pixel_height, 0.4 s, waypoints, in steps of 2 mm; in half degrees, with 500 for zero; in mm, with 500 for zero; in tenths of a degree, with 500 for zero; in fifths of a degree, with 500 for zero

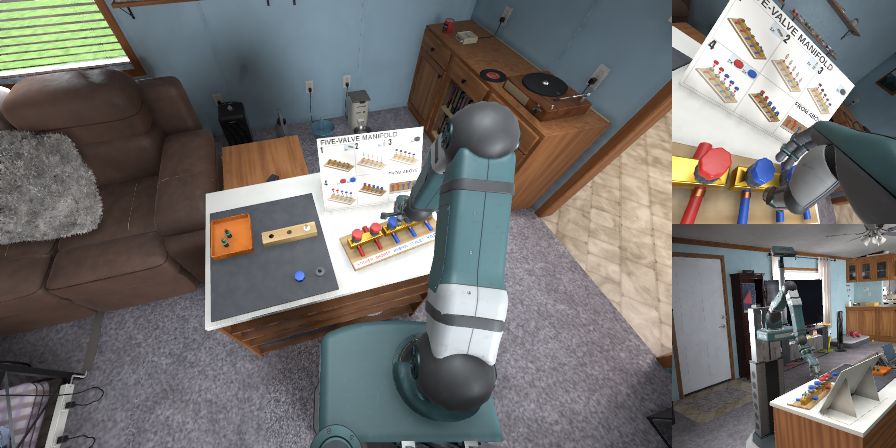R 224 799 563, 0 100 0, 13 1 99, 36, tips 15 22 124, 24 73 125, 6 73 125. Base. Head 0 56. Camera 1744, 0 83 56, 100 0 0

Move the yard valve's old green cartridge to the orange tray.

R429201472500522500501t500500500i500500500m500500500 B500500500 E499500
